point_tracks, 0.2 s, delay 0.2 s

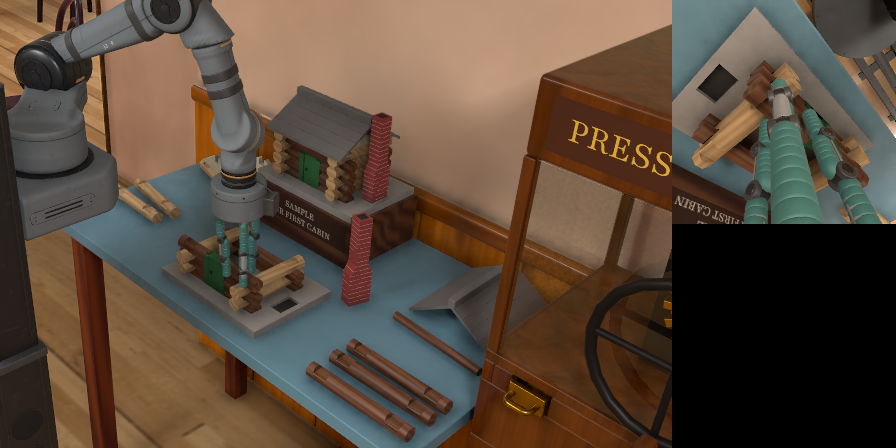R -182 91 1634, -4 85 52, -69 35 -63, 39. Base. Camera 997, 7 -86 -50
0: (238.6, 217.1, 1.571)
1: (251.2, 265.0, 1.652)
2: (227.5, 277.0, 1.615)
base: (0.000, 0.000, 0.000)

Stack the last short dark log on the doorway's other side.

0: (238.2, 218.9, 1.572)
1: (248.8, 267.6, 1.651)
2: (229.2, 277.6, 1.620)
